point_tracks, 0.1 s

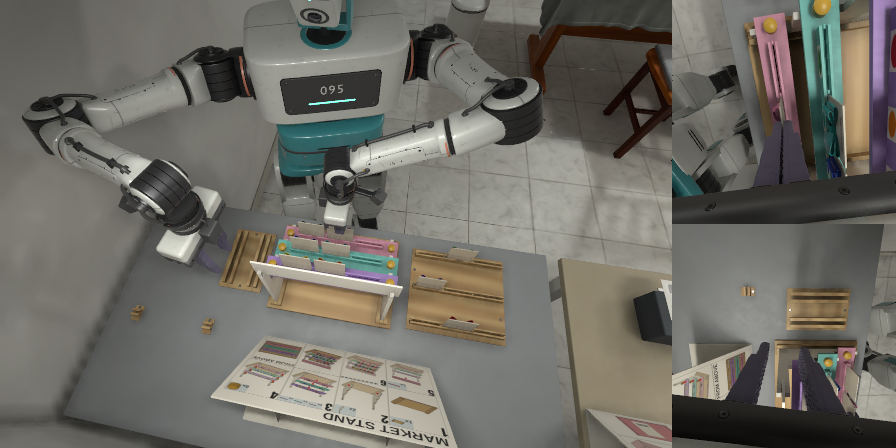R -240 68 716, 2 46 89, 31 -84 43, 40. L 10 11 890, 1 46 89, -18 87 -45, 1. Base. Camera 1730, -2 -47 -88
0: (196.7, 230.0, 0.609)
1: (211.3, 269.1, 0.703)
2: (224.8, 243.2, 0.729)
10: (339.0, 203.2, 0.783)
11: (338.3, 230.8, 0.885)
12: (339.8, 223.6, 0.895)
base: (0.000, 0.000, 0.000)

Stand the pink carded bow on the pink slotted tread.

0: (196.8, 230.0, 0.609)
1: (211.4, 269.0, 0.703)
2: (224.8, 243.2, 0.729)
10: (339.0, 204.6, 0.789)
11: (338.4, 231.7, 0.891)
12: (339.8, 224.9, 0.900)
